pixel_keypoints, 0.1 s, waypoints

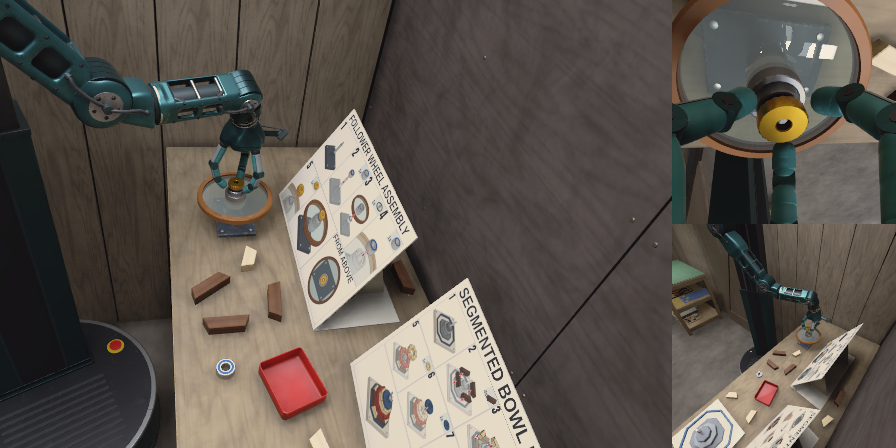R -225 -96 1169, -21 84 50, -8 50 -87, 44, tips 0 -30 152, 26 15 152, -26 15 152. Base. Camera 876, 18 -72 -67

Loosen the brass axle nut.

R409365499406430497394443502t500500500i500500500m500500500 B500500500
